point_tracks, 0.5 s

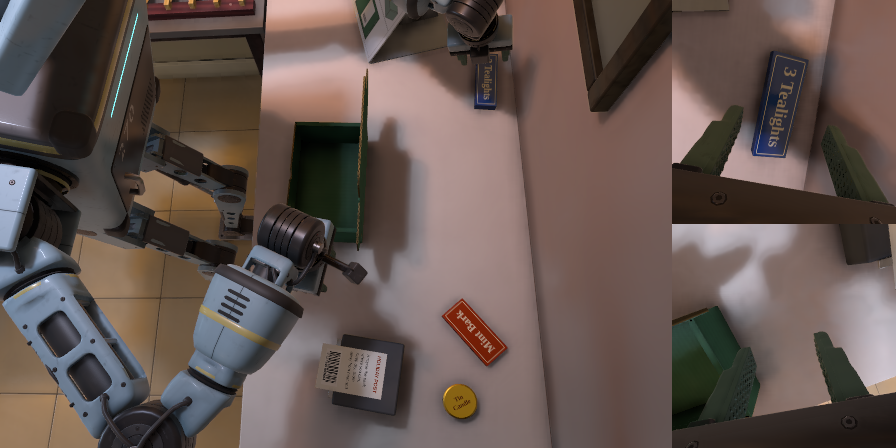R -20 79 889, 19 31 93, -24 94 -26, 50. L 295 -333 1033, 34 8 93, 94 1 -35, 68. Base. Camera 1005, -9 -30 -95
0: (306.4, 251.1, 0.778)
1: (328.4, 249.5, 0.899)
2: (318.3, 288.9, 0.880)
10: (478.0, 29.4, 0.921)
11: (506.5, 53.1, 1.018)
12: (460.7, 57.8, 1.048)
base: (0.000, 0.000, 0.000)

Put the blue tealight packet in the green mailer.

0: (306.4, 251.4, 0.778)
1: (328.3, 249.7, 0.899)
2: (318.2, 289.1, 0.881)
10: (482.7, 35.5, 0.931)
11: (510.9, 57.8, 1.027)
12: (465.4, 62.6, 1.058)
